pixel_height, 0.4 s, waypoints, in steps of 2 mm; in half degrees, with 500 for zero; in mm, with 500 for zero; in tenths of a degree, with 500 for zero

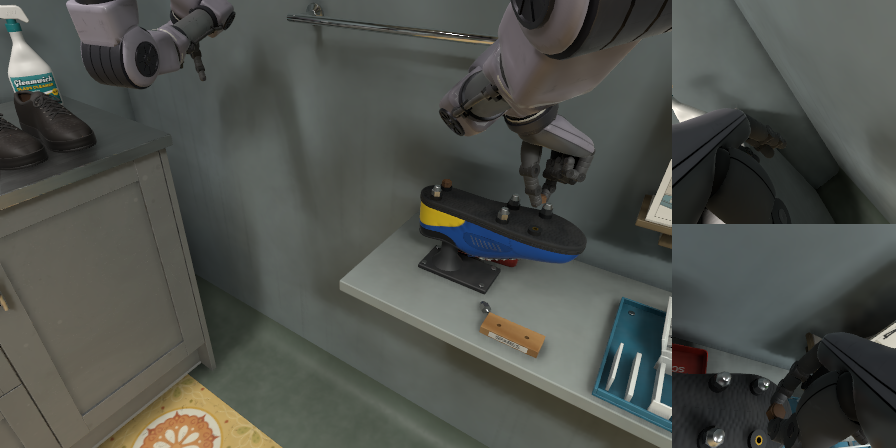R 313 335 591, 5 99 -13, 92 1 40, 2, tips 14 35 124, 21 59 126, 5 45 63, -12 43 56, -28 40 51. L -374 282 1153, 0 99 11, 74 7 -67, 96, tips 15 12 123, 26 -105 124, 5 -106 125, -16 -106 122, -40 -102 103. Base. Camera 1320, 0 54 84, 100 1 0

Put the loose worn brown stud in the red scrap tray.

R538180494474442494498t504516495i499484493m500500500r500500500l500500500 L188069519 B500500500
